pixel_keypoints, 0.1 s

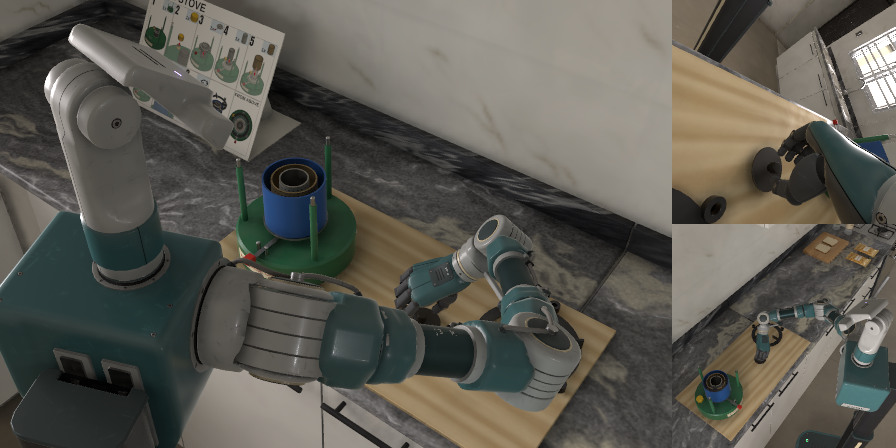R 159 157 1447, -7 49 87, -97 17 -18, 30, tips 15 24 124, 21 69 125, 4 69 125, -13 70 121, -28 72 109. Base. Camera 1150, 0 -74 -68

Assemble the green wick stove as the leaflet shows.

R598594508600630507571639507t500500500i500499500m500501500r500500500l500501500 B500500500
